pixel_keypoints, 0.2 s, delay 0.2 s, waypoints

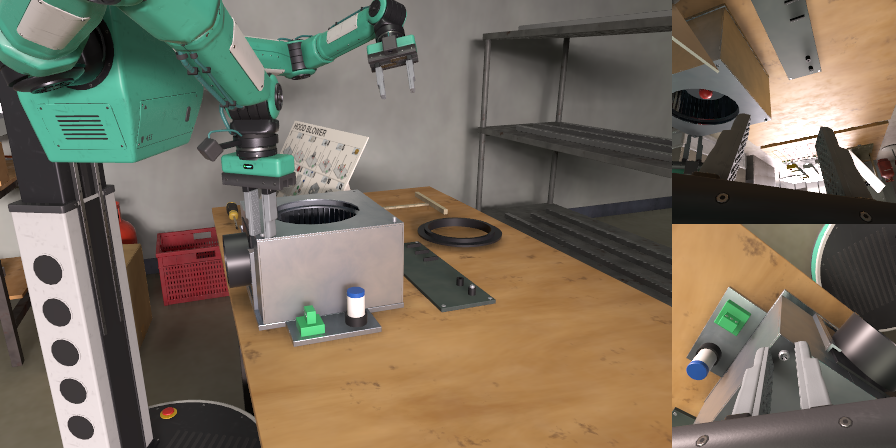R -120 7 849, 3 95 30, -88 -12 45, 19. L 139 -305 1179, 8 94 -32, 96 -16 -23, 56. Base. Camera 439, -3 -95 -30

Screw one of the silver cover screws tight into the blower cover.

R421397499436508499416504499 L554233500576293500544304500 B500500500
